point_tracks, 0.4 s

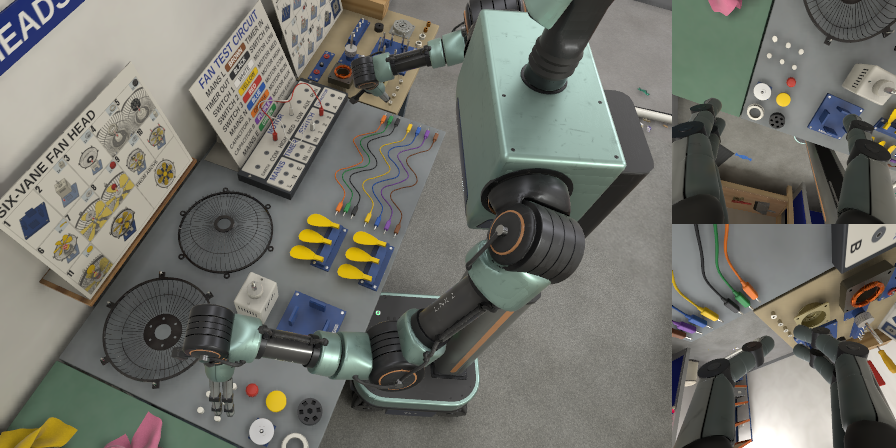R 130 -422 1582, 22 -5 97, -70 -70 12, 20, tips 0 -19 145, 12 18 147, -12 18 147. L -206 287 972, -4 51 86, 5 -86 51, 126, tips 0 75 145, 12 -74 147, -12 -74 147. Base. Camera 2070, 5 -51 -86
0: (370.2, 81.3, 1.465)
1: (380.5, 94.2, 1.580)
2: (371.5, 85.7, 1.585)
3: (0.000, -0.019, 0.145)
4: (0.012, 0.018, 0.147)
5: (-0.012, 0.018, 0.147)
10: (219.6, 352.3, 0.869)
11: (234.9, 333.7, 1.009)
12: (222.8, 409.4, 0.934)
13: (0.000, 0.075, 0.145)
14: (0.012, -0.074, 0.147)
15: (-0.012, -0.074, 0.147)
base: (0.000, 0.000, 0.000)

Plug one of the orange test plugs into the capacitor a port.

0: (380.1, 104.2, 1.502)
1: (390.4, 107.0, 1.614)
2: (381.2, 98.6, 1.614)
10: (219.6, 352.7, 0.869)
11: (235.0, 334.0, 1.009)
12: (222.9, 409.7, 0.934)
